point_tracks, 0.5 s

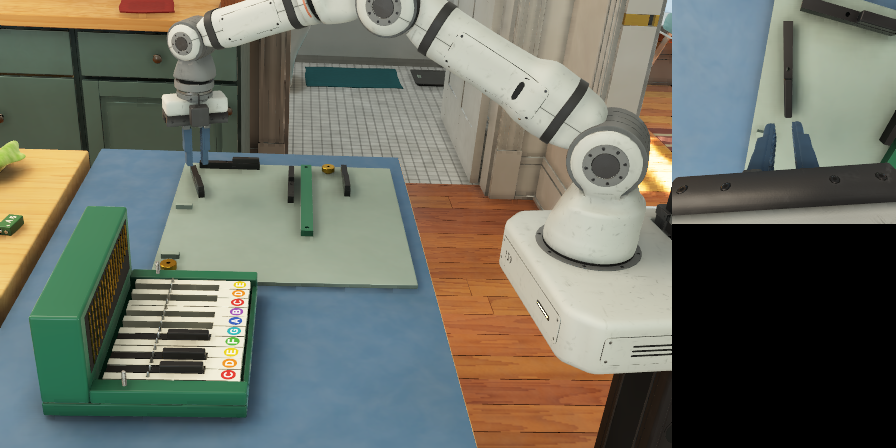R -260 -123 1489, -5 89 46, 93 -12 34, 18. Camera 1571, 5 -88 -47
0: (193.7, 95.0, 1.434)
1: (185.7, 157.8, 1.483)
2: (205.8, 155.9, 1.495)

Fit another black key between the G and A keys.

0: (195.6, 99.2, 1.474)
1: (187.4, 159.7, 1.525)
2: (207.2, 158.4, 1.535)
